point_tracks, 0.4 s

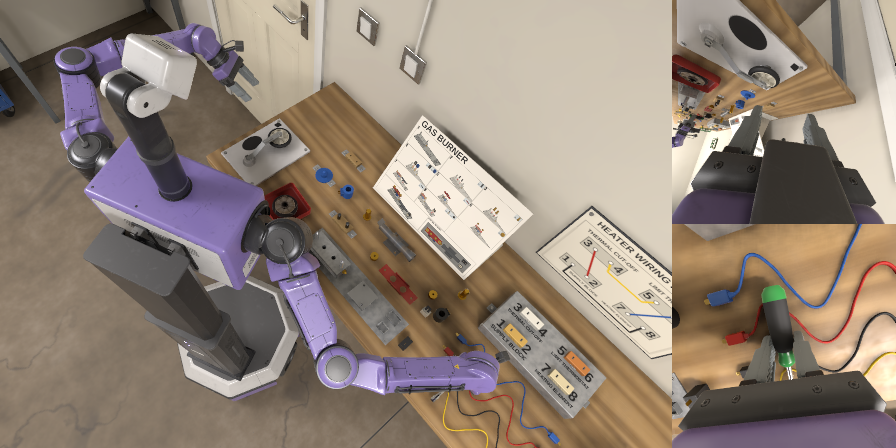R 346 413 1193, 7 35 93, 59 74 -33, 28. L -277 -433 1401, 57 50 65, 25 -86 44, 60. Base. Camera 1250, 7 -45 -89
0: (470.5, 372.1, 1.081)
1: (455.1, 366.1, 1.201)
2: (467.1, 381.1, 1.185)
10: (221.5, 61.0, 1.324)
11: (253.3, 79.8, 1.419)
12: (244.8, 97.7, 1.384)
base: (0.000, 0.000, 0.000)

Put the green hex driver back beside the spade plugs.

0: (469.4, 372.6, 1.089)
1: (456.3, 369.1, 1.206)
2: (464.1, 378.9, 1.195)
10: (221.4, 60.9, 1.324)
11: (253.2, 79.8, 1.419)
12: (244.7, 97.7, 1.384)
